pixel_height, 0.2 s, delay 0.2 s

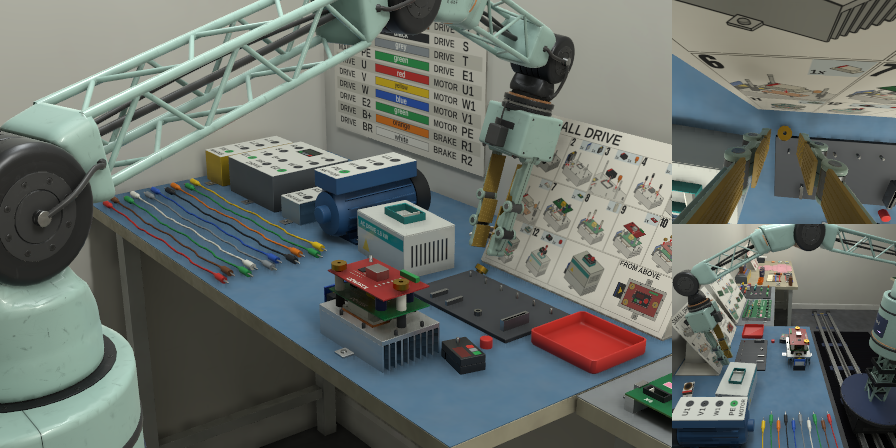R 260 666 1739, -27 96 -12, 48 2 -87, 40. Base. Camera 734, -1 34 94, 100 3 0

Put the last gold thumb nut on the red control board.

R488249046
